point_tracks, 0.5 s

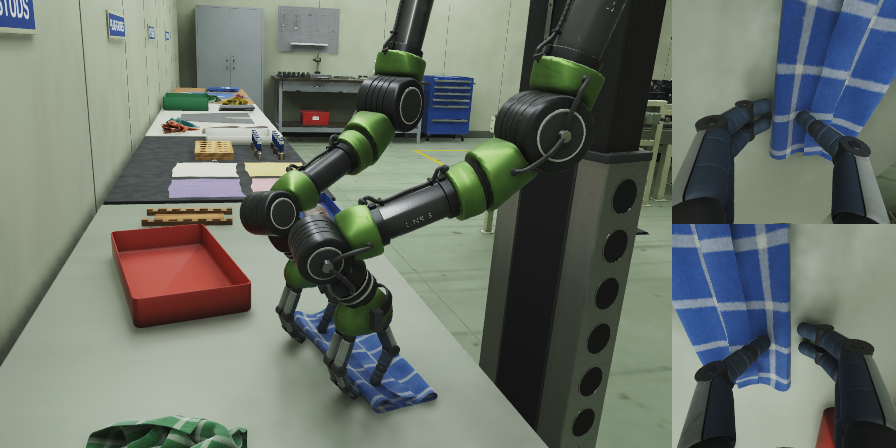R -46 186 1047, -1 95 30, -88 14 -45, 30, tips 0 -24 145, 12 23 147, -12 23 147. L 41 236 888, 0 95 30, 88 -15 45, 27, tips 0 22 146, 12 -22 147, -12 -22 147. Base. Camera 1316, 4 -96 -29
0: (308.6, 264.7, 1.011)
1: (321.6, 324.5, 1.058)
2: (296.5, 330.7, 1.036)
3: (0.000, -0.024, 0.145)
4: (0.012, 0.023, 0.147)
5: (-0.012, 0.023, 0.147)
10: (362.7, 307.4, 0.852)
11: (375.2, 375.6, 0.899)
12: (348.4, 383.9, 0.878)
13: (0.000, 0.022, 0.146)
14: (0.012, -0.022, 0.147)
15: (-0.012, -0.022, 0.147)
base: (0.000, 0.000, 0.000)

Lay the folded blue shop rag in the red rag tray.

0: (313.5, 264.9, 1.016)
1: (322.3, 325.4, 1.059)
2: (305.9, 329.5, 1.044)
3: (0.000, -0.016, 0.145)
4: (0.012, 0.013, 0.147)
5: (-0.012, 0.014, 0.147)
10: (367.5, 306.8, 0.856)
11: (372.1, 377.0, 0.897)
12: (360.8, 380.6, 0.888)
13: (0.000, 0.011, 0.146)
14: (0.012, -0.012, 0.147)
15: (-0.012, -0.011, 0.147)
